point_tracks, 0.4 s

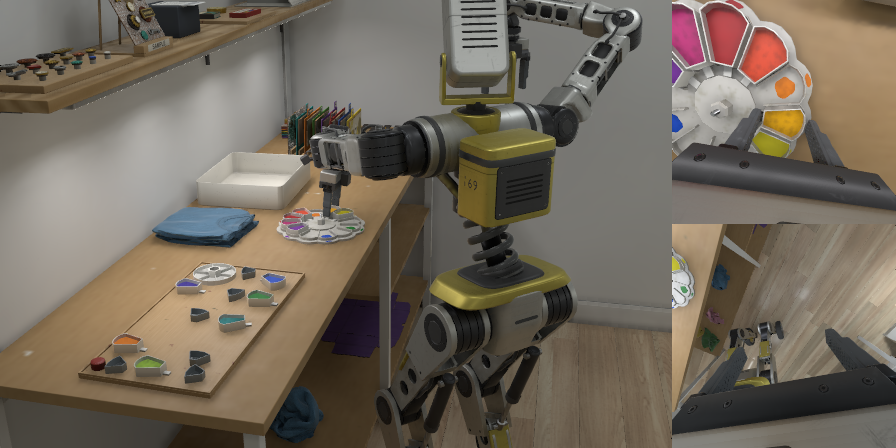R 434 -355 2098, 2 93 36, 88 -19 43, 110. L -14 -46 2276, -9 91 40, 33 -35 88, 63. Base. Camera 1588, -2 -93 -36
0: (505.5, 38.4, 2.055)
1: (482.7, 88.4, 2.070)
2: (522.7, 82.7, 2.126)
10: (334.1, 166.4, 2.228)
11: (334.9, 201.9, 2.312)
12: (325.1, 211.6, 2.239)
base: (0.000, 0.000, 0.000)

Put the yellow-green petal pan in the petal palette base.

10: (330.0, 158.1, 2.195)
11: (330.2, 194.4, 2.279)
12: (321.5, 204.3, 2.205)
